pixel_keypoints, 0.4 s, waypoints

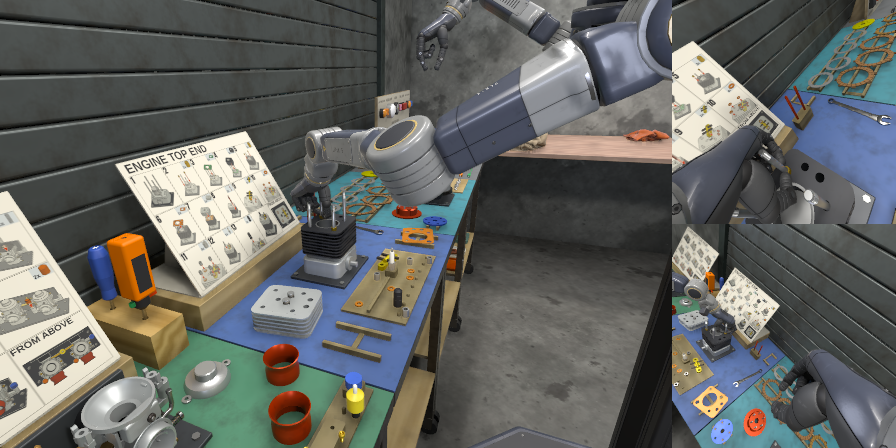R 271 -452 1077, 3 98 20, -100 1 8, 7, tips 15 31 124, 15 63 126, 7 44 74, -10 40 66, -21 39 60. L -38 -16 950, 18 87 46, 59 28 -76, 4, tips 18 -33 106, 18 -59 108, 6 -45 63, -10 -43 57, -22 -42 51. Base. Camera 457, -4 -93 -37

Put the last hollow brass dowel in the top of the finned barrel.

R595193499600261498588263499t500500500i500500500m500500500r500500500l500500500 L474412491487481489480476495t500501500i500497500m500500507r500502504l500501504 B500500500
